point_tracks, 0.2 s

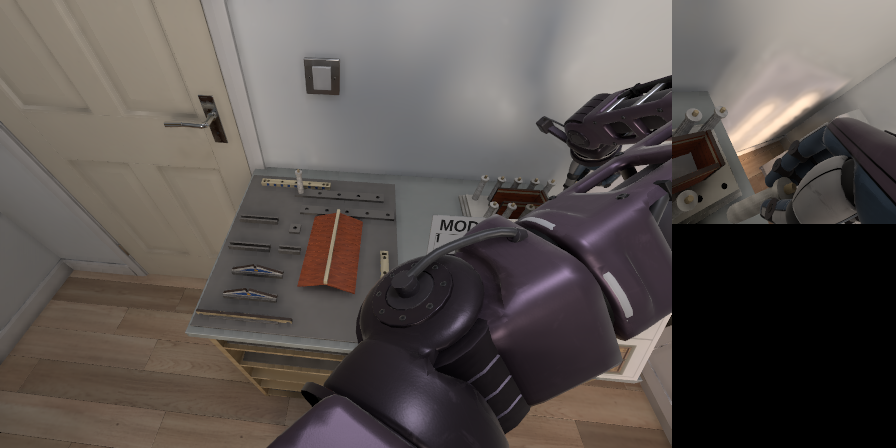R 486 -75 602, 4 66 75, 93 -30 22, 8, tips 13 29 105, 20 49 105, 5 50 105, -8 34 53, -18 33 48. Base. Head -56 50. Camera 615, 0 -64 -77
0: (610.7, 134.7, 0.512)
1: (566.5, 188.4, 0.599)
2: (576.9, 184.6, 0.605)
3: (0.013, 0.029, 0.105)
4: (0.020, 0.049, 0.105)
5: (0.005, 0.050, 0.105)
6: (-0.008, 0.034, 0.053)
7: (-0.018, 0.033, 0.048)
base: (0.000, 0.000, 0.000)
head: (-0.981, 0.877)

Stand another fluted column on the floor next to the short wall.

0: (599.9, 147.6, 0.553)
1: (562.4, 195.2, 0.642)
2: (570.6, 193.3, 0.644)
3: (0.013, 0.033, 0.104)
4: (0.019, 0.046, 0.104)
5: (0.005, 0.048, 0.104)
6: (-0.009, 0.034, 0.053)
7: (-0.017, 0.033, 0.048)
head: (-0.978, 0.876)
